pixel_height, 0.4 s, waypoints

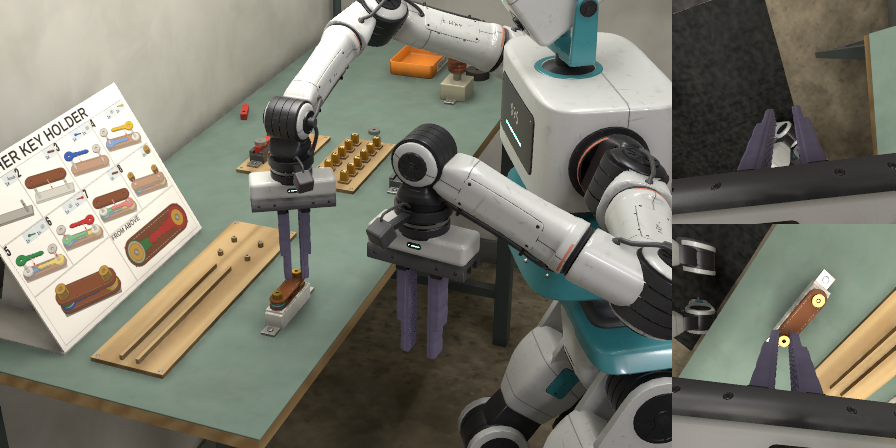R -86 904 1531, 0 100 0, -99 0 -11, 15. L 87 801 1169, 0 100 0, -86 0 51, 25. Base. Camera 963, -1 47 88, 100 3 0

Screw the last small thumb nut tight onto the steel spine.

R295269058500500500515 L420342162500500500500 B500500500
